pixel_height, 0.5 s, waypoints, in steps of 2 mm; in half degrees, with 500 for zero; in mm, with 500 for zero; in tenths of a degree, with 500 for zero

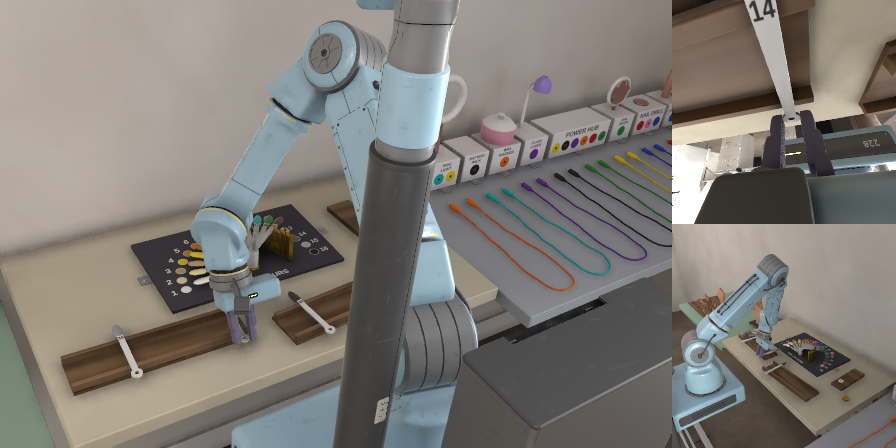R -90 847 909, 19 93 -32, 86 0 50, 17. Base. Camera 1679, 5 56 83, 100 -8 0

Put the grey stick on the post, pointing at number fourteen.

R242274455500544501483 B500500500
